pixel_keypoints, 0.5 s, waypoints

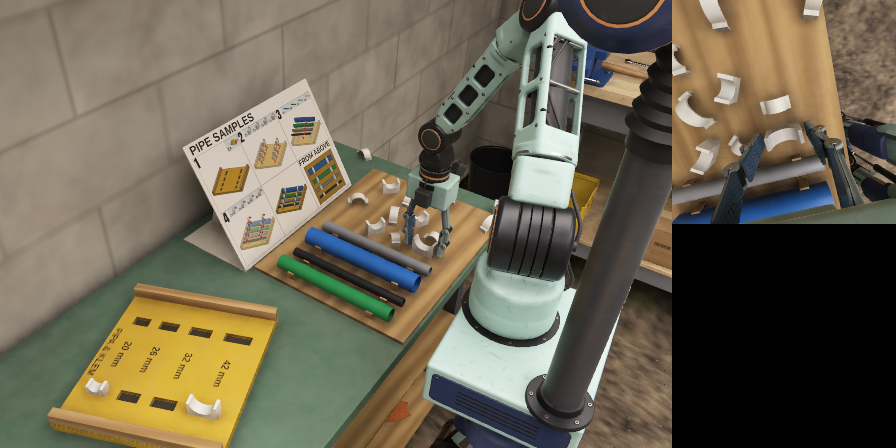R 201 41 1432, -2 79 61, 82 36 -44, 68. Base. Camera 943, 2 -79 -61

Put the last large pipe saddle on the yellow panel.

R593461500575518496599533504
